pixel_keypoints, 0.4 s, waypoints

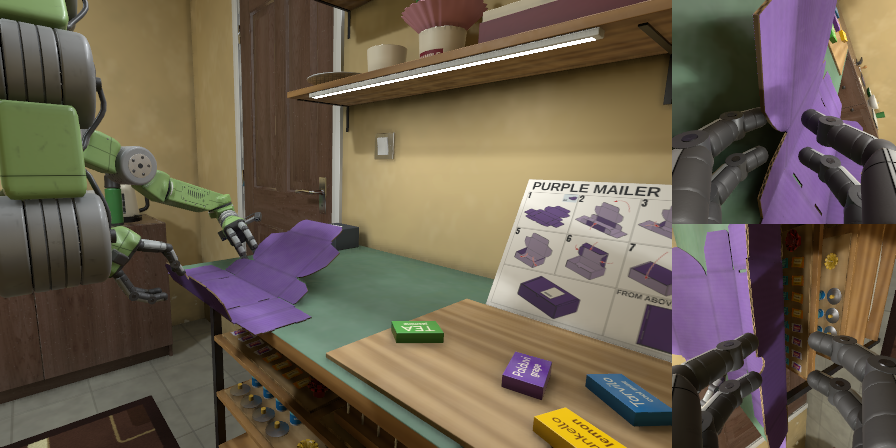R -338 113 758, 58 56 58, -50 82 -29, 39, tips 19 -28 146, 18 28 147, -18 28 146, -18 -28 147. L -236 80 1047, 54 55 -64, -15 -69 -71, 26, tips 18 21 147, 18 -21 147, -18 -21 147, -18 21 147. Base. Camera 1136, 1 -99 -16

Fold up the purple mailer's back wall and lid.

R276536500339566499323600501t500499501i500499500m500499501r500500500 L406515478418539468424556466t500499500m500500500r500501499 B500500500
